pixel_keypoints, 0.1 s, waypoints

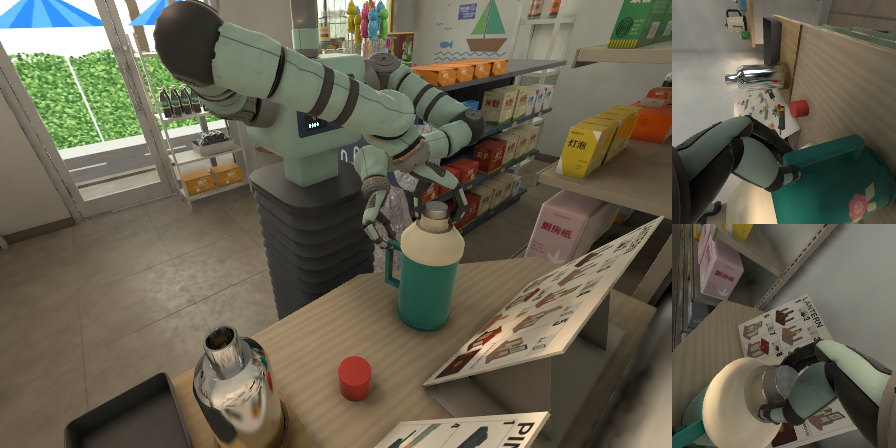R 188 -16 581, 5 85 52, 97 9 -24, 44, tips 13 10 105, 19 66 105, 3 66 105. L 121 43 683, 58 81 -2, 62 -43 65, 12, tips 13 -26 104, 18 -50 106, 3 -51 105. Base. Camera 559, -4 -85 -53

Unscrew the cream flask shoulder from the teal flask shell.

R607394497579484503617490495t500499500i501502500m500501500 L522462500556524494552531506t506462478i498529484m501513494 B500501500
